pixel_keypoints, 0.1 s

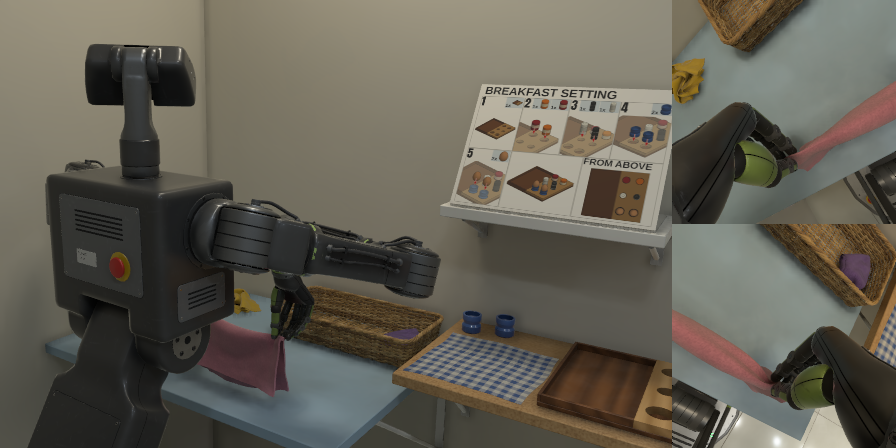R -123 231 1390, -25 96 -14, 48 25 84, 0, tips 14 37 126, 22 50 126, 4 50 125, -12 47 121, -27 49 109. L -315 199 1511, -25 96 -15, -48 -26 -84, 0, tips 15 -37 125, 22 -53 126, 4 -52 126, -12 -47 122, -28 -49 110. Base. Camera 707, 2 -97 -23

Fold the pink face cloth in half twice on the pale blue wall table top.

R456579500t506539479i497480491m502491495r500500500l500500500 L378552500361626502365628498t505463481i497521490m501510495r500499500l500500500 B500500500
